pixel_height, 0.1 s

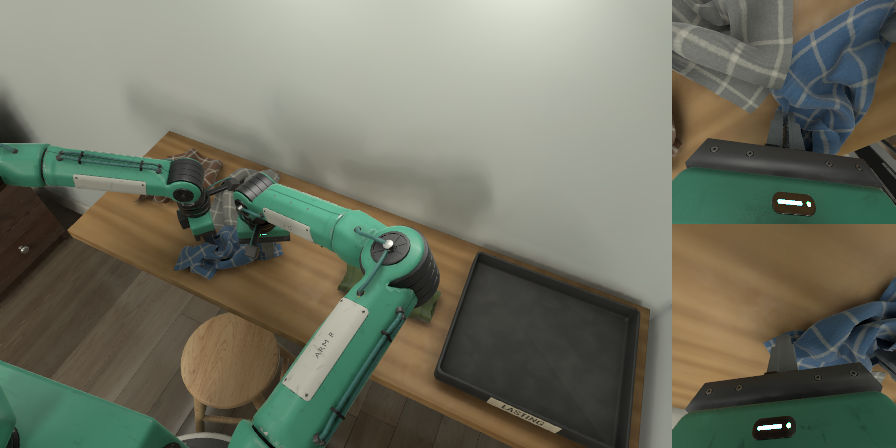R -155 913 595, 1 100 1, -100 1 -7, 0. L -303 914 635, 1 100 0, 37 0 -93, 5. Base. Camera 927, 0 80 60, 100 0 0

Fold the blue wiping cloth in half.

R269251012500500500501 L208238011500500500496 B500500500
